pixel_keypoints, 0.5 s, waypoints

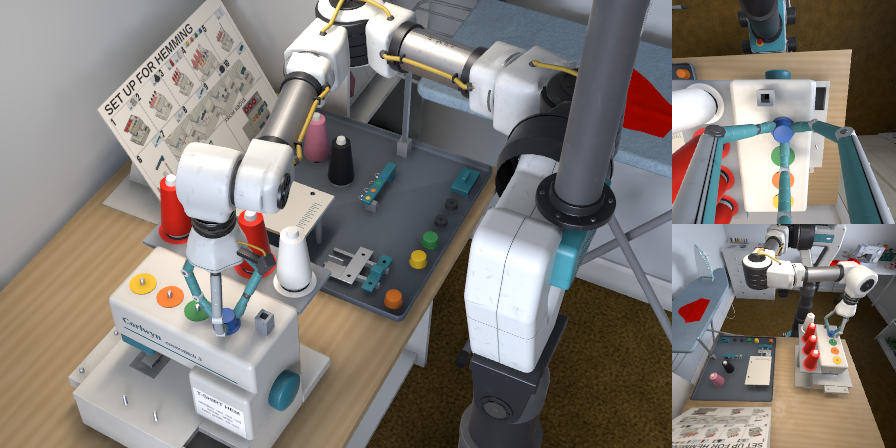R -165 139 1531, -1 69 73, -87 35 -35, 23, tips 0 -20 198, 15 8 198, -14 9 198. Base. Camera 2243, 0 -69 -72

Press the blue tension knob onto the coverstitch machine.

R382562502404631503374651502t500531488i462478481m537478481 B500500500
